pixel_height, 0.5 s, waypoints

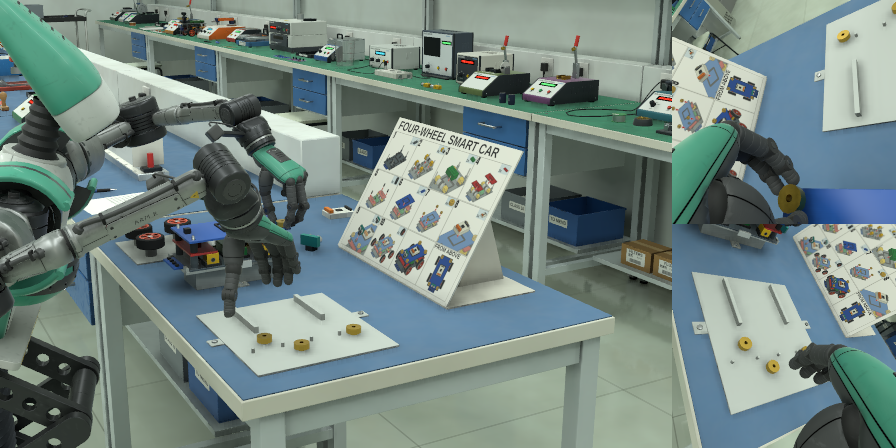R -121 445 1231, 0 100 0, 34 0 94, 96, tips 15 -21 118, 21 114 119, 4 115 121, -12 116 117, -27 111 98. L -107 470 1722, -1 100 0, -84 -1 54, 22, tips 17 -29 124, 24 -65 126, 6 -65 125, -10 -41 56, -22 -42 51. Base. Camera 583, 0 27 96, 100 1 0

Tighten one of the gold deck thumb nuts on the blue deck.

R250294138t500501500i499500500m500500500r500500500l500502498 L281218112501386500508t499504500i500496500m500496500r500501506l500501503 B500500500
